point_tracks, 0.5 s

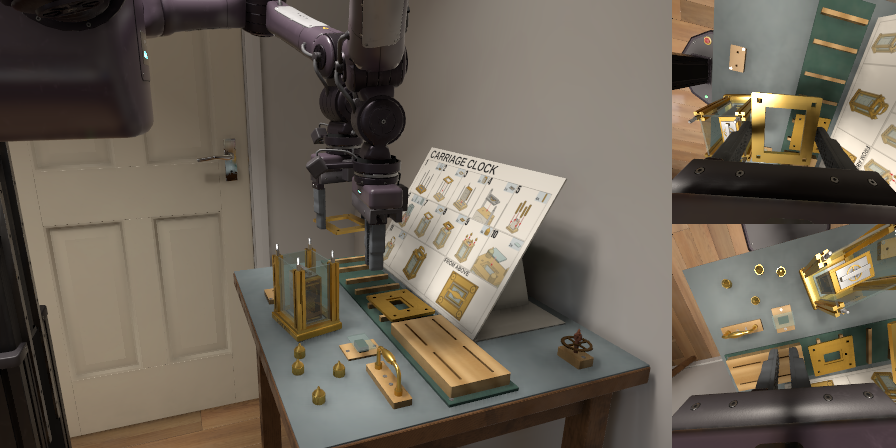R 58 54 724, 0 96 28, -19 -28 94, 13. L 15 -10 879, 1 96 28, 89 -13 43, 81. Base. Camera 411, 0 -96 -28
0: (375.0, 180.7, 0.690)
1: (376.1, 262.4, 0.709)
2: (370.3, 254.8, 0.739)
10: (342.7, 152.4, 0.845)
11: (366.8, 214.1, 0.900)
12: (317.9, 221.2, 0.857)
base: (0.000, 0.000, 0.000)

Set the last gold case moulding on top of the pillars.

0: (401.2, 195.2, 0.750)
1: (394.6, 269.7, 0.770)
2: (402.7, 263.3, 0.797)
10: (306.0, 143.2, 0.770)
11: (331.0, 211.3, 0.826)
12: (282.8, 218.8, 0.781)
